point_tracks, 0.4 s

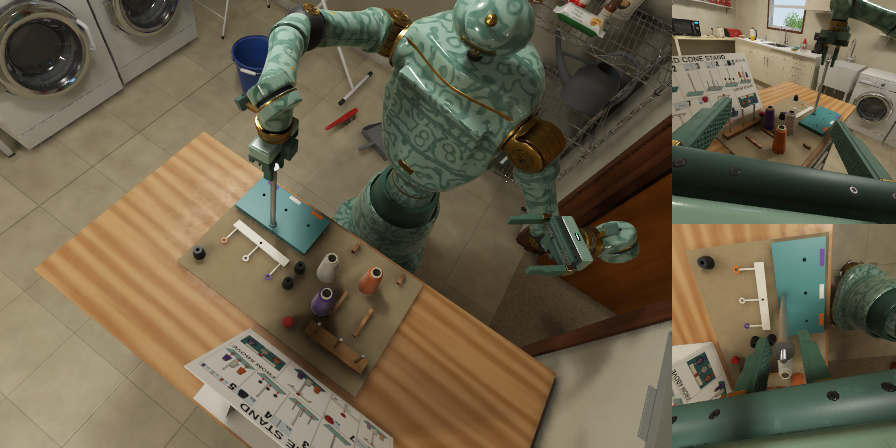R -134 -119 843, -15 46 88, 46 -75 47, 31. L 391 42 816, -99 2 -10, -7 -83 55, 110. Base. Camera 994, 15 -46 -88
0: (273.5, 130.9, 0.738)
1: (266.5, 176.1, 0.831)
2: (279.2, 159.8, 0.855)
10: (575.9, 241.8, 0.828)
11: (512.3, 217.5, 0.852)
12: (533.2, 271.2, 0.781)
base: (0.000, 0.000, 0.000)

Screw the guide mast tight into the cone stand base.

0: (273.7, 130.9, 0.737)
1: (277.6, 177.1, 0.833)
2: (268.6, 158.6, 0.851)
10: (575.9, 241.7, 0.828)
11: (512.3, 217.4, 0.852)
12: (533.1, 271.1, 0.781)
